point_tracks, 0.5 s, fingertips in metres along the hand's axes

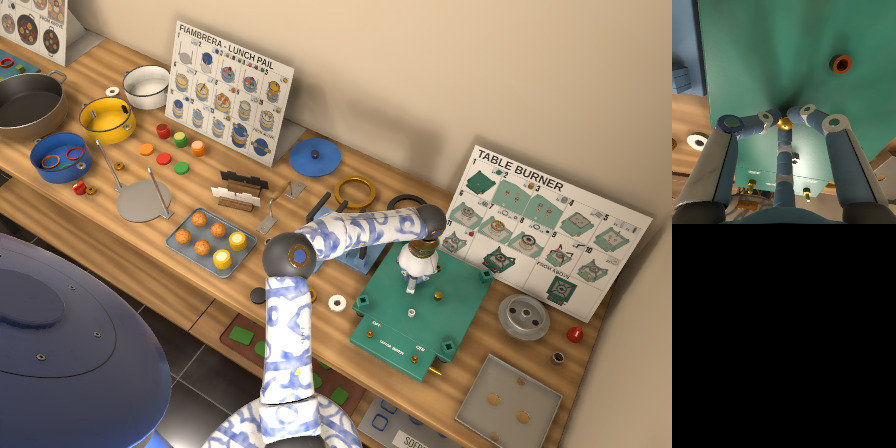R 188 140 1328, -2 57 82, 68 61 -41, 11, tips 0 -12 145, 13 5 145, -12 8 145. Base. Camera 2079, 1 -58 -81
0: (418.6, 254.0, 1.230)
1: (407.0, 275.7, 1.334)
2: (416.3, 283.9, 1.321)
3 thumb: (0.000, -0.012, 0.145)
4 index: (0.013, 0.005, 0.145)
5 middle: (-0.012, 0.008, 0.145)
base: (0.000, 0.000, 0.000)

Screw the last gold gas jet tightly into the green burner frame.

0: (417.6, 255.0, 1.233)
1: (411.9, 277.5, 1.336)
2: (409.6, 284.1, 1.325)
3 thumb: (0.000, 0.005, 0.135)
4 index: (-0.012, -0.006, 0.130)
5 middle: (0.010, -0.007, 0.130)
